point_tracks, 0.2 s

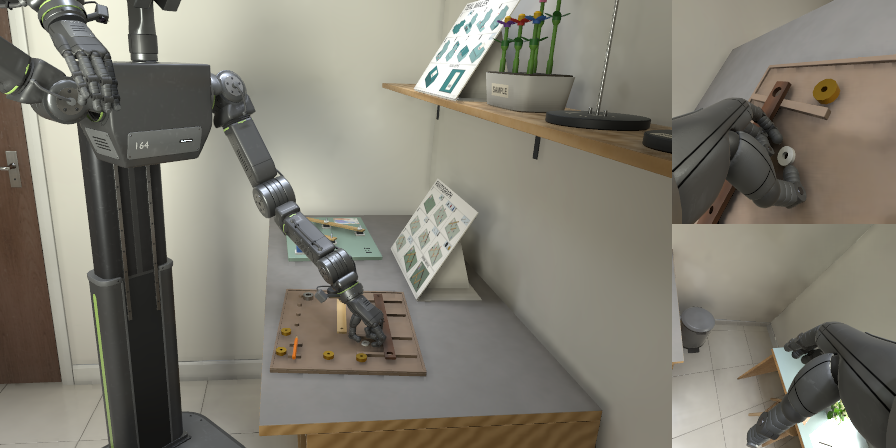R -360 -184 797, -3 95 30, 74 22 -63, 81, tips 13 -10 103, 18 89 104, 3 90 105, -11 90 102, -24 88 86. L 72 288 1258, -2 95 30, -86 -17 47, 16, tips 14 -19 90, 14 -60 91, 6 -37 62, -8 -34 55, -18 -32 50. Base. Camera 657, 3 -95 -30
0: (87.1, 15.3, 0.761)
1: (81.2, 98.1, 0.829)
2: (112.1, 103.4, 0.766)
3: (0.013, -0.010, 0.103)
4: (0.018, 0.089, 0.104)
5: (0.003, 0.090, 0.105)
6: (-0.011, 0.090, 0.102)
7: (-0.024, 0.088, 0.086)
10: (367.2, 298.1, 1.222)
11: (358.3, 342.0, 1.266)
12: (372.0, 346.2, 1.249)
13: (0.014, -0.019, 0.090)
14: (0.014, -0.060, 0.091)
15: (0.006, -0.037, 0.062)
16: (-0.008, -0.034, 0.055)
17: (-0.018, -0.032, 0.050)
base: (0.000, 0.000, 0.000)

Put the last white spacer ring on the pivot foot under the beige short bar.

0: (87.5, 15.3, 0.761)
1: (81.4, 98.1, 0.829)
2: (112.3, 103.4, 0.766)
10: (367.0, 298.6, 1.222)
11: (359.0, 342.7, 1.266)
12: (370.6, 346.3, 1.252)
13: (0.015, -0.024, 0.090)
14: (0.015, -0.056, 0.092)
16: (-0.008, -0.034, 0.054)
17: (-0.017, -0.032, 0.049)
